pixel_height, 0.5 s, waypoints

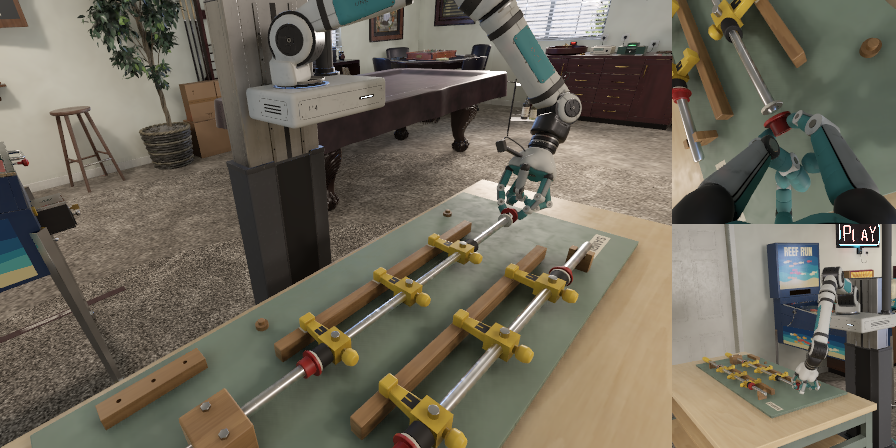R 394 394 766, -45 80 -41, 59 61 54, 39, tips 0 28 100, 17 -4 150, 16 22 109, -16 22 108, -18 -4 150. Base. Camera 452, -3 47 88, 100 6 0

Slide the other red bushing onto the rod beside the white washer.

R512212053499500501499t500500501i491500496m500500500r501499501l509501496 B500500500
